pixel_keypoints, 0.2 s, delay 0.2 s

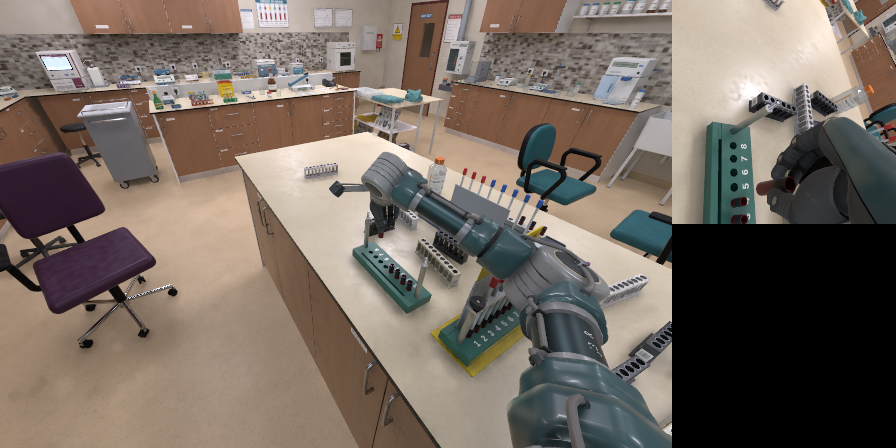R 120 5 725, 16 81 56, 8 -58 81, 6, tips 16 38 124, 22 59 123, 4 59 121, -12 69 122, -27 71 109. Base. Head -29 35. Camera 655, 0 -81 -58

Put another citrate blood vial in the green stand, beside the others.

R547473606546530596548525583t500511497i500495499m500496498r500500500l500500500 B500500500 E501499
